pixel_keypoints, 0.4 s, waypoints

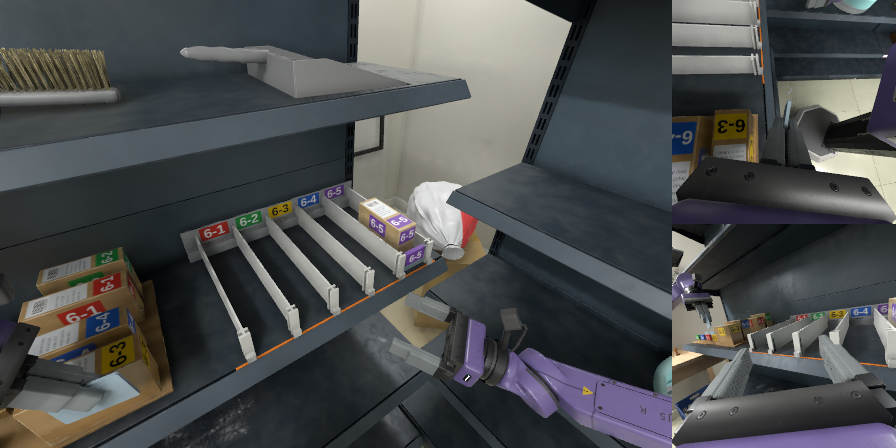R 119 167 520, -90 -35 25, 41 -52 75, 94. L -286 194 353, 60 51 61, 34 53 -78, 7. Base. Head 0 34. Camera 1400, 0 -82 -57

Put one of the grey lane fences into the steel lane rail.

R640693501 L324592784401650750398634725 B500500500
